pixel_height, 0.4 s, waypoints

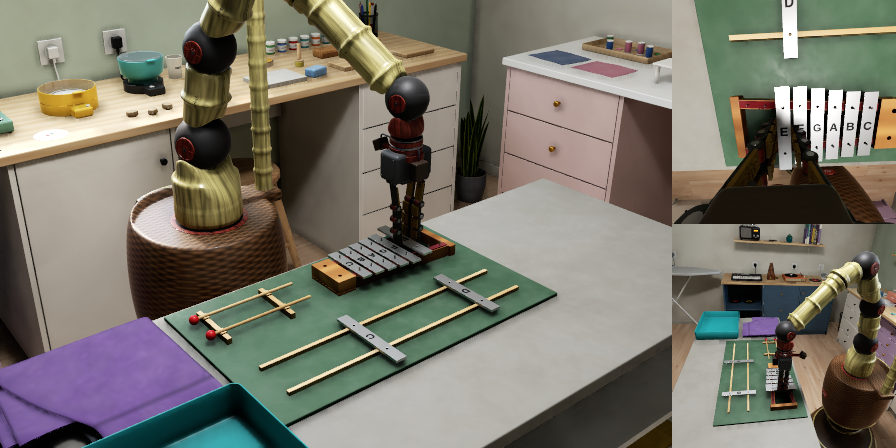R 127 725 1460, 0 100 1, -80 1 -60, 21. Base. Camera 789, -1 44 90, 100 1 0

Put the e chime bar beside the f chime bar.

R404233060500500500510 B500500500
